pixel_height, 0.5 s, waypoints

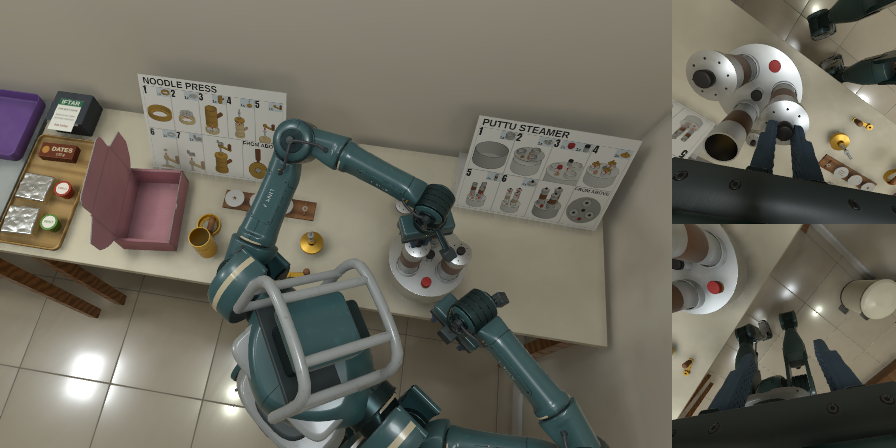R 238 1094 194, -1 100 0, 65 1 -76, 67. L 186 1089 400, 0 100 0, -98 0 -19, 17. Base. Camera 1395, 0 93 38, 100 0 0

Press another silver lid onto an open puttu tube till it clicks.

L417239297500500500483 B500500500
